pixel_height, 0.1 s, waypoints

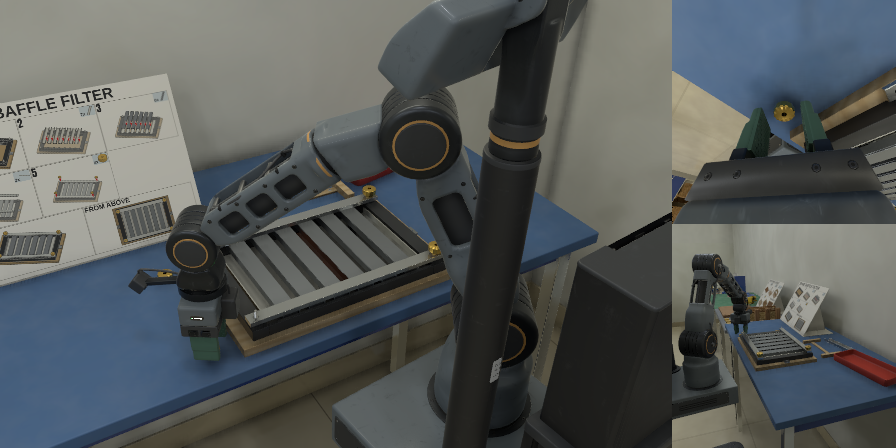R -183 749 799, 1 100 0, 5 0 100, 40. Base. Camera 766, 1 56 83, 100 -1 0

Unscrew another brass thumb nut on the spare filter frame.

R215307075500518500504 B500500500
